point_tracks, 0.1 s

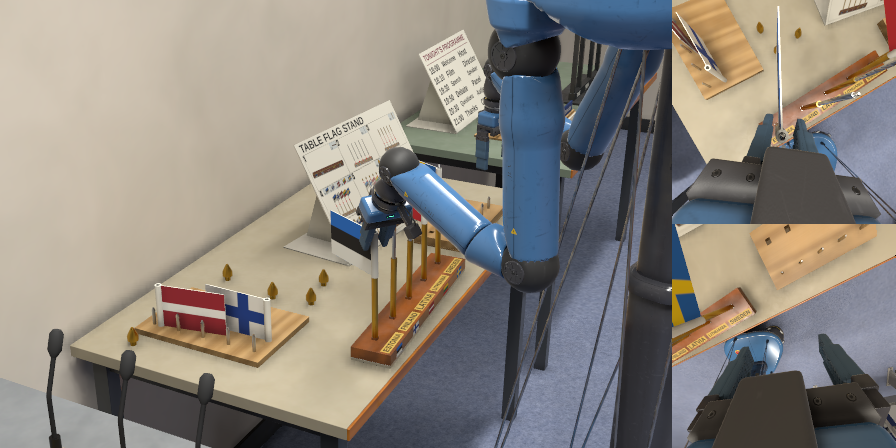R 386 -159 2427, 1 91 40, 69 -30 66, 94. L 78 33 2031, -18 62 76, 92 -17 36, 31. Base. Camera 1865, -1 -92 -40
0: (496.6, 110.2, 2.379)
1: (479.8, 163.6, 2.390)
2: (507.1, 151.7, 2.465)
10: (386.0, 201.4, 1.939)
11: (384.5, 236.8, 2.040)
12: (361.7, 241.3, 2.022)
base: (0.000, 0.000, 0.000)

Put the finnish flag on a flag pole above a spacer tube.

10: (386.1, 187.1, 1.927)
11: (384.6, 223.4, 2.028)
12: (361.7, 227.8, 2.010)
